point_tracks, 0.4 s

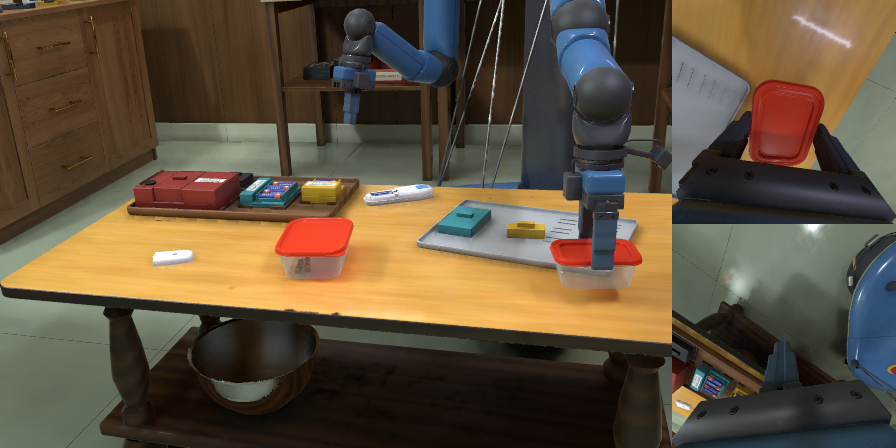R 34 -257 1780, -10 97 23, 87 -3 49, 0. L 374 38 1049, 5 96 27, -12 27 -95, 83. Base. Camera 505, -6 -93 -36
0: (354.2, 68.2, 1.753)
1: (345.5, 117.9, 1.775)
2: (352.5, 118.2, 1.785)
10: (598.3, 167.8, 1.017)
11: (602.3, 261.1, 1.000)
12: (586.8, 239.1, 1.098)
base: (0.000, 0.000, 0.000)

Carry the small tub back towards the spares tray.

0: (354.1, 68.3, 1.753)
1: (345.4, 118.0, 1.776)
2: (352.4, 118.3, 1.786)
10: (596.5, 184.2, 1.025)
11: (601.5, 278.3, 1.002)
12: (585.0, 253.1, 1.111)
